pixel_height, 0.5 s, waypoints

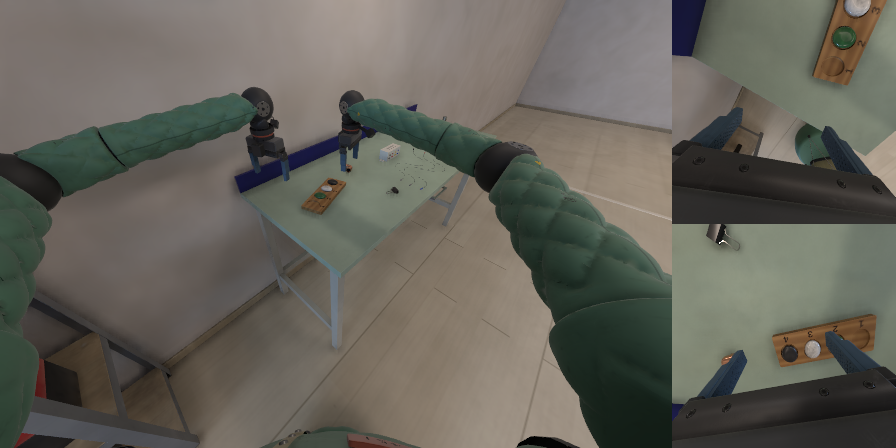R 56 425 836, 0 100 0, -44 0 -90, 110. L -218 385 676, 0 100 0, 90 0 -43, 110. Camera 564, 0 68 74, 100 0 0

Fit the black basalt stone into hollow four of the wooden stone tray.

R349161139500500500500 L271172178
